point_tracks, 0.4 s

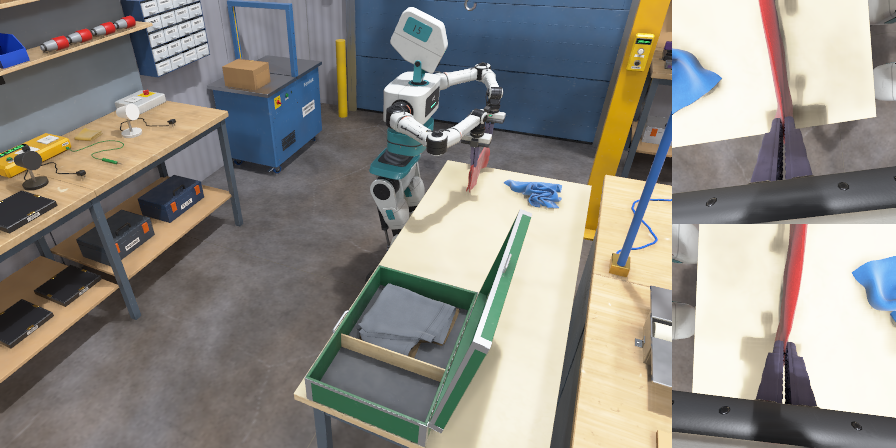R 668 -291 2407, 10 74 66, 89 24 -40, 4. L 784 -420 2587, -3 88 47, -89 -24 40, 4. Base. Camera 1319, -4 -82 -57
0: (475.1, 141.7, 2.327)
1: (470.5, 162.3, 2.412)
2: (475.4, 163.3, 2.402)
10: (489.6, 119.6, 2.532)
11: (483.3, 141.9, 2.592)
12: (488.0, 142.7, 2.583)
base: (0.000, 0.000, 0.000)

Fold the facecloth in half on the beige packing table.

0: (475.1, 141.8, 2.328)
1: (470.9, 162.5, 2.411)
2: (475.0, 163.2, 2.403)
10: (489.5, 119.7, 2.532)
11: (483.3, 141.9, 2.593)
12: (487.9, 142.7, 2.583)
base: (0.000, 0.000, -0.019)
